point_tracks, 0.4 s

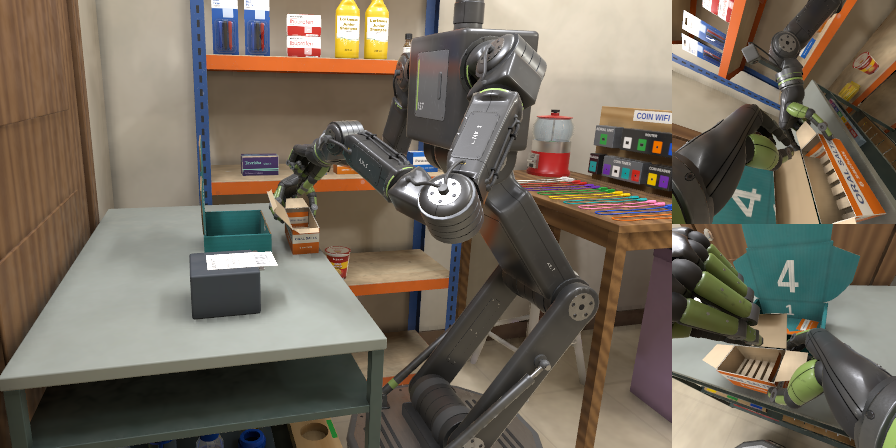R -92 -21 1274, 16 89 -44, -97 5 -24, 54, tips 16 12 124, 23 82 126, 6 81 125, -10 43 56, -22 41 51. L -81 -83 1224, -48 74 47, 17 60 -78, 0, tips 15 -39 124, 16 -56 125, 6 -43 74, -10 -40 65, -21 -39 59. Base. Camera 372, 2 -97 -26
0: (290.1, 171.6, 1.326)
1: (311.4, 213.4, 1.283)
2: (280.7, 215.0, 1.265)
3: (0.016, 0.012, 0.124)
4: (0.023, 0.082, 0.126)
5: (0.006, 0.081, 0.125)
6: (-0.010, 0.043, 0.056)
7: (-0.022, 0.041, 0.051)
10: (324.5, 144.4, 1.167)
11: (300.3, 189.3, 1.216)
12: (299.2, 184.5, 1.231)
13: (0.015, -0.039, 0.124)
14: (0.016, -0.056, 0.125)
15: (0.006, -0.043, 0.074)
16: (-0.010, -0.040, 0.065)
17: (-0.021, -0.039, 0.059)
base: (0.000, 0.000, 0.000)

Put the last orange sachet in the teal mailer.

0: (290.1, 171.6, 1.326)
1: (308.4, 213.5, 1.281)
2: (283.8, 214.8, 1.267)
3: (0.016, 0.027, 0.122)
4: (0.023, 0.074, 0.125)
5: (0.005, 0.073, 0.123)
6: (-0.010, 0.042, 0.056)
7: (-0.021, 0.041, 0.051)
10: (326.4, 161.0, 1.188)
11: (301.5, 204.0, 1.236)
12: (300.5, 199.0, 1.251)
13: (0.015, -0.035, 0.124)
14: (0.016, -0.058, 0.126)
16: (-0.010, -0.040, 0.066)
17: (-0.021, -0.039, 0.060)
